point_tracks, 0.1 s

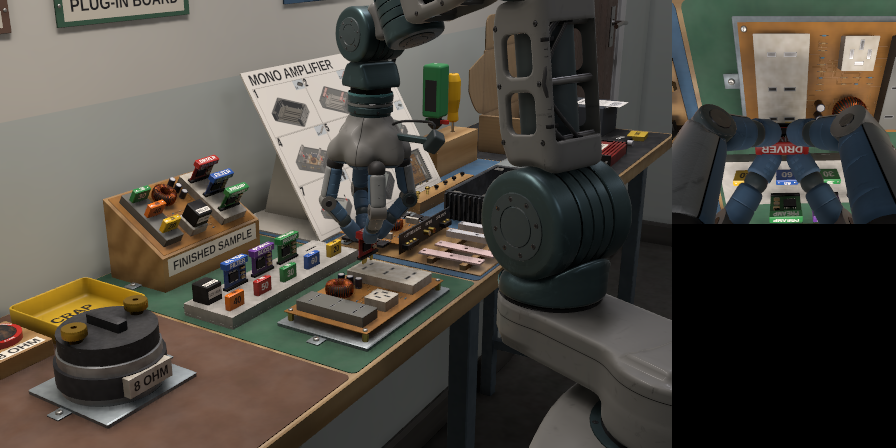R 43 7 1120, -1 95 31, -98 5 -17, 15, tips 0 -17 154, 17 0 155, 0 17 155, -17 0 155. Base. Camera 450, -2 -95 -32
0: (368.4, 141.7, 1.082)
1: (378.8, 227.4, 1.123)
2: (353.9, 228.7, 1.117)
3: (0.000, -0.017, 0.154)
4: (0.017, 0.000, 0.155)
5: (0.000, 0.017, 0.155)
6: (-0.017, 0.000, 0.155)
base: (0.000, 0.000, 0.000)

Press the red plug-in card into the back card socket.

0: (368.3, 143.7, 1.083)
1: (373.5, 229.6, 1.122)
2: (359.2, 230.3, 1.119)
3: (0.000, 0.008, 0.137)
4: (-0.023, 0.000, 0.121)
5: (0.000, -0.023, 0.121)
6: (0.023, 0.000, 0.122)
